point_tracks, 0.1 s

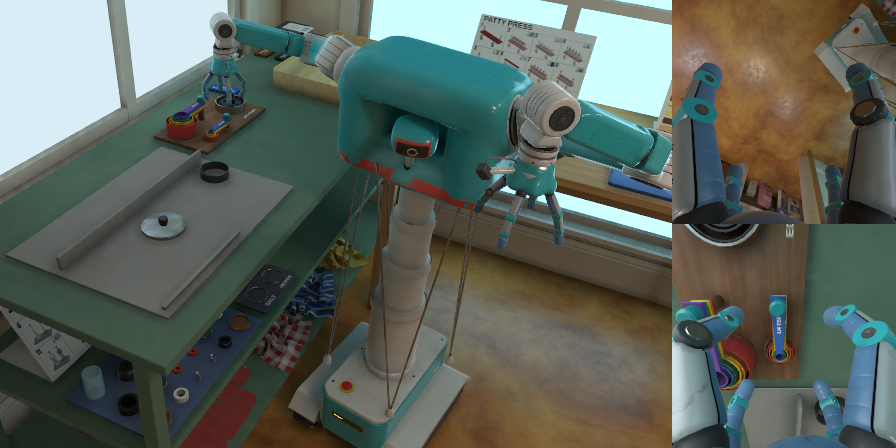R -343 -396 1977, -8 80 59, 36 58 -73, 92, tips 0 -53 123, 53 0 123, 0 53 123, -53 0 123. L 313 -3 1108, -7 81 58, -83 -37 41, 126, tips 0 73 123, 73 0 123, 0 -73 123, -73 0 123. Base. Camera 987, 7 -81 -58
0: (222.6, 56.9, 1.906)
1: (219.4, 86.5, 2.018)
2: (227.8, 102.2, 1.936)
3: (0.000, -0.053, 0.123)
4: (0.053, 0.000, 0.123)
5: (0.000, 0.053, 0.123)
6: (-0.053, 0.000, 0.123)
10: (534.2, 160.7, 1.039)
11: (477.5, 206.1, 1.139)
12: (558.0, 237.2, 1.078)
13: (0.000, 0.073, 0.123)
14: (0.073, 0.000, 0.123)
15: (0.000, -0.073, 0.123)
16: (-0.073, 0.000, 0.123)
base: (0.000, 0.000, 0.000)

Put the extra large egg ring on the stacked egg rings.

0: (220.2, 63.9, 1.864)
1: (217.1, 94.0, 1.976)
2: (225.7, 110.1, 1.893)
3: (0.000, -0.054, 0.123)
10: (534.4, 160.8, 1.039)
11: (477.7, 206.1, 1.139)
12: (558.1, 237.3, 1.078)
